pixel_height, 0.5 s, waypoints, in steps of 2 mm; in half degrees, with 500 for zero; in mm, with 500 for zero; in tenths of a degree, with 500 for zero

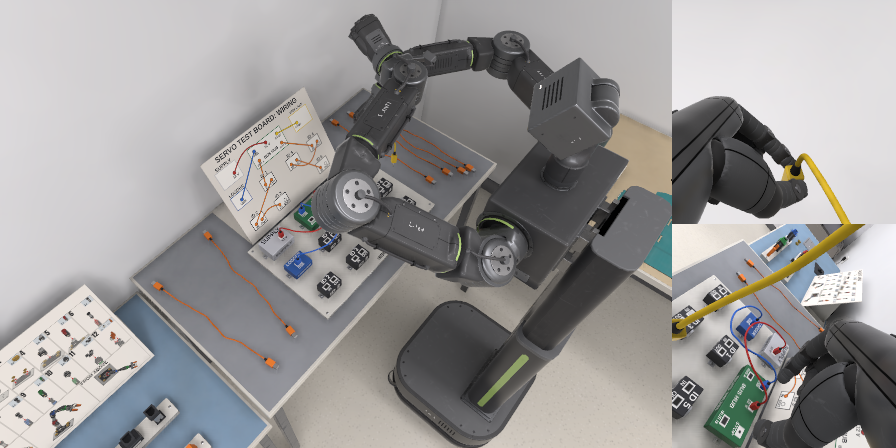R 73 978 927, -6 100 6, -67 0 -74, 22, tips 13 15 104, 13 63 105, 6 36 62, -8 34 55, -18 33 48. L 48 645 926, -28 52 81, 43 82 -37, 2, tips 13 -28 104, 15 -48 105, 6 -38 53, -8 -36 47, -18 -35 43. Base. Camera 2067, -1 84 55, 100 2 0

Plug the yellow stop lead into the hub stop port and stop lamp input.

R377124555484535497501t500500500i500500500m500500499r500500500l500500502 L362029711500500500498t503481492i502518491r500500500l501501501 B500500500
